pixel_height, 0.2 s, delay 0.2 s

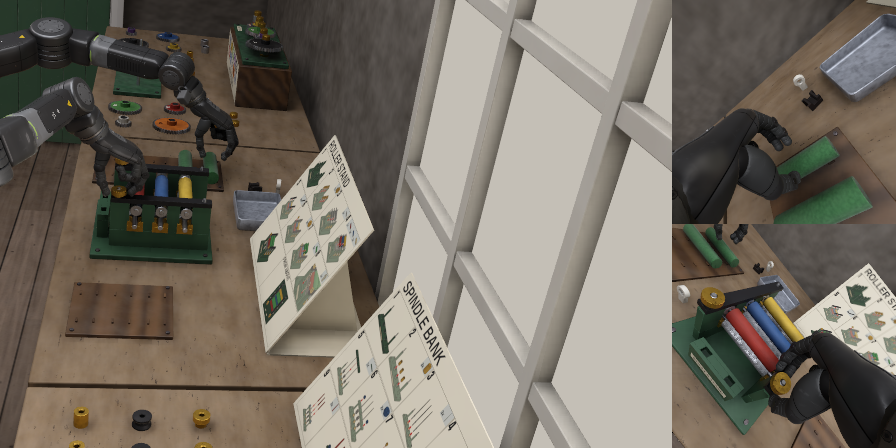R -316 780 1585, 1 100 -1, 87 -1 50, 33, tips 14 22 124, 24 70 125, 6 70 126, -10 40 66, -21 39 59. L -171 852 2000, 0 100 0, -99 0 -16, 36, tips 15 -21 124, 24 -72 125, 7 -72 125, -9 -40 66, -21 -39 59. Base. Camera 918, 7 45 89, 99 -15 0

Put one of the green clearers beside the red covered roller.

R118187138500500500501t500500500i500500500m500500500r500500500l500500500 L211159045500499500506t500503500i500497500m500497500r500500500l500500500 B500500500
